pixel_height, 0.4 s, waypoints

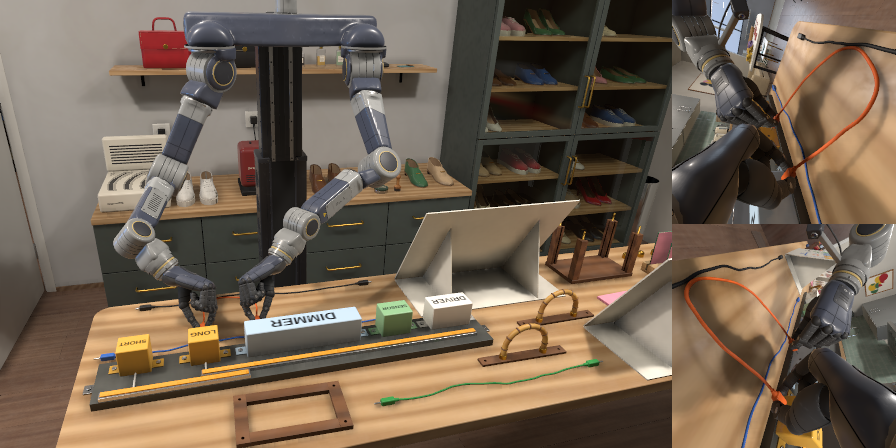R -278 656 910, 18 87 -46, 97 -8 23, 2, tips 16 35 123, 16 59 125, 7 45 63, -10 43 56, -22 42 51. L -161 655 944, 10 84 -53, 96 7 29, 0, tips 15 -36 124, 16 -58 125, 7 -45 62, -10 -43 56, -22 -42 51. Base. Camera 704, 1 41 91, 100 -3 0

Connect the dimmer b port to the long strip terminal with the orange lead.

R202324048500497500498t501506498i501494498m500500499r500500500l500500500 L255316049500503501499t501494498i500506498m500500500r500500500l501501501 B500500500
